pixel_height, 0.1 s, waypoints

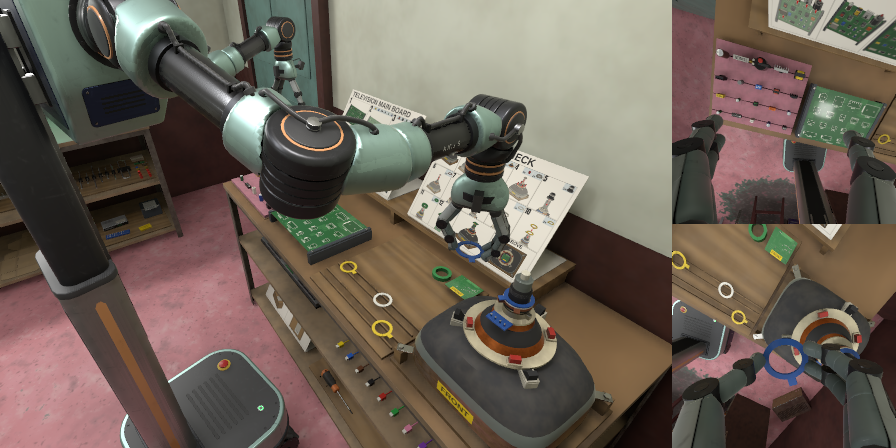R 225 441 566, 0 100 1, 92 0 -38, 41, tips 0 -29 145, 12 28 146, -12 30 146. L -179 400 1333, 0 100 0, 69 0 -72, 126, tips 0 75 145, 12 -74 147, -12 -74 147. Base. Camera 760, -2 56 83, 100 4 0

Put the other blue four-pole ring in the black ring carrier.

R498246342499511499485t500518494i500485496m500484496 L288104360500500500500 B500500500
